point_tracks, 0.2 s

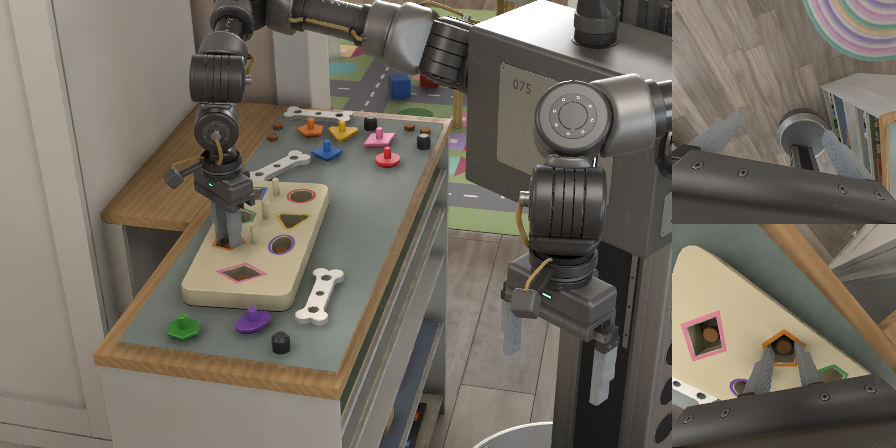R -182 19 1898, 4 86 50, -64 -37 67, 30. L 239 156 1228, 4 86 51, -66 -36 66, 110. Base. Camera 1024, -4 -86 -51
0: (221.1, 171.6, 1.837)
1: (235.9, 239.9, 1.881)
2: (218.9, 228.9, 1.914)
10: (560.4, 273.9, 1.167)
11: (507.9, 340.3, 1.271)
12: (602.0, 392.7, 1.185)
base: (0.000, 0.000, 0.000)

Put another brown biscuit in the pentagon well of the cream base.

0: (221.1, 171.6, 1.837)
1: (235.9, 240.0, 1.881)
2: (218.7, 228.8, 1.915)
10: (560.4, 273.9, 1.167)
11: (507.9, 340.4, 1.271)
12: (602.0, 392.8, 1.185)
